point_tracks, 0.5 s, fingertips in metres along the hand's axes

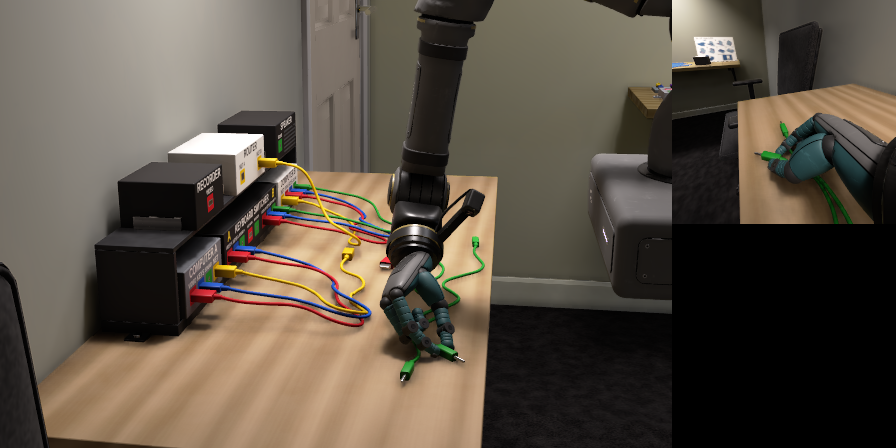R 108 129 980, 46 82 -35, -78 18 -60, 1, tips 14 29 103, 14 49 104, 6 37 56. Base. Camera 1165, -1 -96 -28
0: (383.4, 250.8, 1.022)
1: (444.2, 342.2, 0.986)
2: (430.2, 347.2, 0.973)
3 thumb: (0.014, 0.029, 0.103)
4 index: (0.014, 0.049, 0.104)
5 middle: (0.006, 0.037, 0.056)
base: (0.000, 0.000, 0.000)

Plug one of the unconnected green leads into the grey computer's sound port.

0: (383.9, 244.0, 1.020)
1: (444.5, 335.4, 0.984)
2: (431.0, 340.1, 0.972)
3 thumb: (0.014, 0.033, 0.102)
4 index: (0.014, 0.043, 0.103)
5 middle: (0.006, 0.038, 0.053)
